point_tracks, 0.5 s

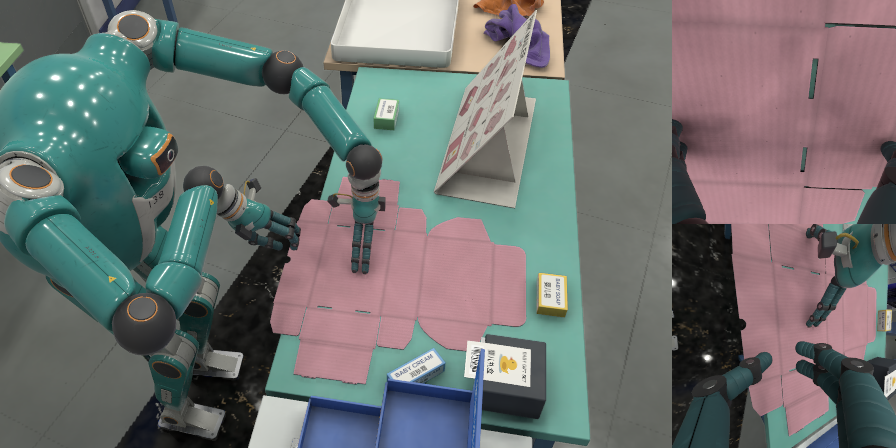R -106 38 1343, 58 46 67, 81 -23 -54, 25, tips 0 -22 145, 12 21 146, -12 21 146. L 73 32 1497, 7 67 74, 19 -74 65, 126, tips 0 102 125, 12 -103 128, -12 -103 128. Base. Camera 1139, -6 -66 -75
0: (244.6, 214.1, 1.263)
1: (275.4, 243.9, 1.356)
2: (292.1, 239.2, 1.331)
3: (0.000, -0.022, 0.145)
4: (0.012, 0.021, 0.146)
5: (-0.012, 0.021, 0.146)
10: (365.0, 200.4, 1.408)
11: (371.7, 213.6, 1.544)
12: (361.4, 261.4, 1.449)
13: (0.000, 0.102, 0.125)
14: (0.012, -0.103, 0.128)
15: (-0.012, -0.103, 0.128)
base: (0.000, 0.000, 0.000)

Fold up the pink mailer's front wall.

0: (234.7, 232.2, 1.302)
1: (265.2, 259.8, 1.395)
2: (281.5, 255.3, 1.371)
10: (363.8, 209.0, 1.418)
11: (370.6, 217.7, 1.556)
12: (359.9, 267.7, 1.468)
13: (0.000, 0.100, 0.127)
14: (0.012, -0.098, 0.131)
15: (-0.012, -0.099, 0.131)
